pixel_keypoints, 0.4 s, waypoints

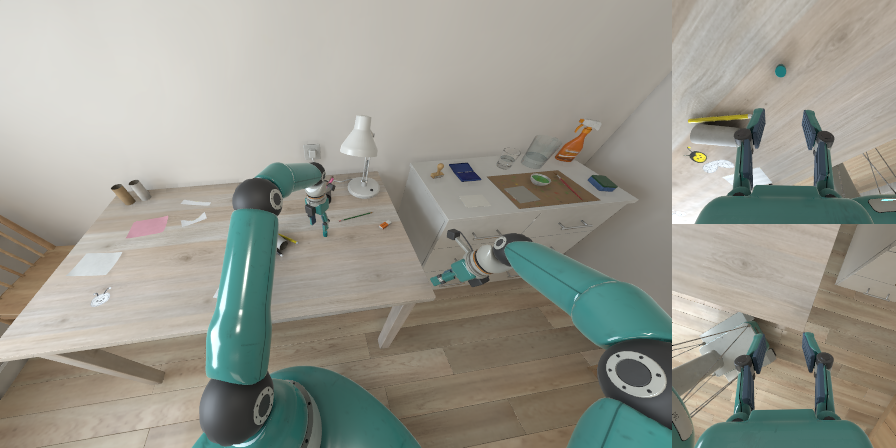R 321 161 673, -24 45 86, 89 -26 38, 48. L -65 1 868, 1 67 74, 82 42 -39, 48. Camera 751, 0 -68 -73

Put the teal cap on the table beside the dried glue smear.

R638573547602593544615575545 L486468576494505571482494568
